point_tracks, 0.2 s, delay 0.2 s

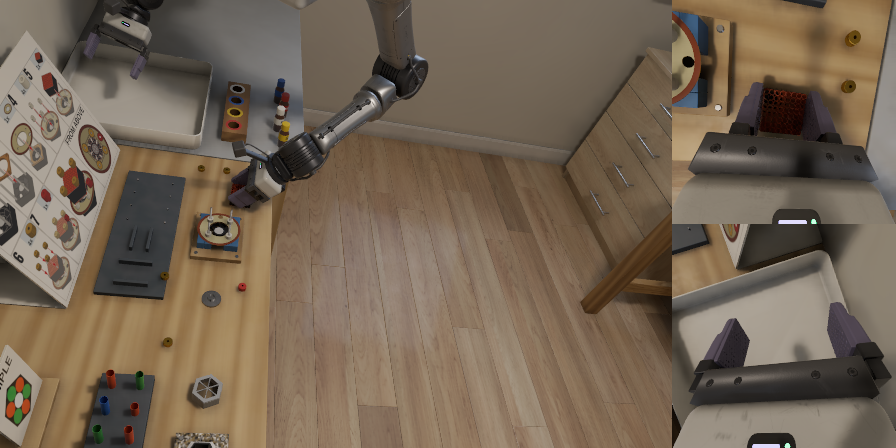R -506 -365 1199, -40 92 -3, -90 -39 -20, 94. L -212 -72 1165, -81 40 42, -1 -73 68, 46. Base. Camera 1657, 23 -66 -71
0: (133.1, 13.5, 1.203)
1: (135.9, 72.9, 1.211)
2: (86.5, 49.9, 1.188)
10: (280.5, 165.7, 1.115)
11: (240.1, 180.0, 1.188)
12: (236.8, 200.9, 1.143)
base: (0.000, 0.000, 0.000)

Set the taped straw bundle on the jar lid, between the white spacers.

0: (133.1, 13.6, 1.203)
1: (136.0, 73.0, 1.211)
2: (86.5, 50.1, 1.188)
10: (282.6, 151.3, 1.070)
11: (240.5, 167.3, 1.142)
12: (237.2, 187.9, 1.099)
